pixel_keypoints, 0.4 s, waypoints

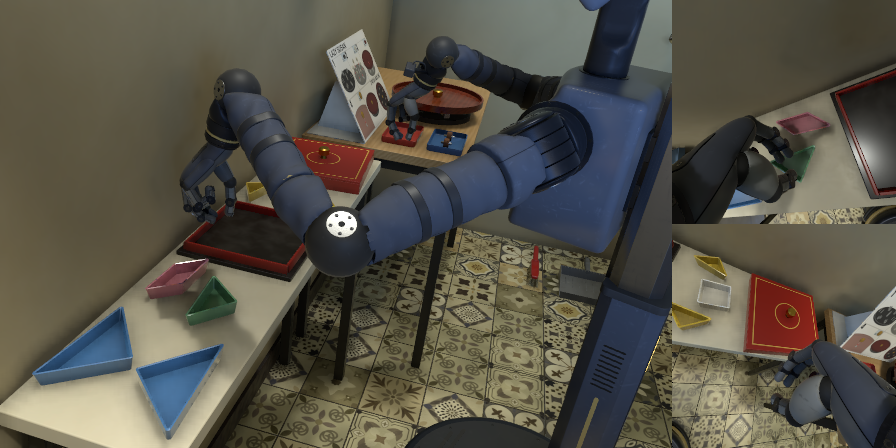R 166 -219 1564, 7 94 33, -74 -17 65, 15, tips 16 32 123, 23 62 124, 6 63 124, -10 40 65, -21 39 58. L -201 -21 1104, 27 85 45, 96 -25 -11, 15, tips 15 -32 123, 23 -62 124, 6 -63 124, -10 -40 65, -21 -39 58. Base. Camera 679, 9 -88 -46

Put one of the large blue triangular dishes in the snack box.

R564292500573367498559365502t499495501i501504501m500502501r500500501l500500501 L359387500396475499373484500t499505501i500496501m501497501r500500500l500500501
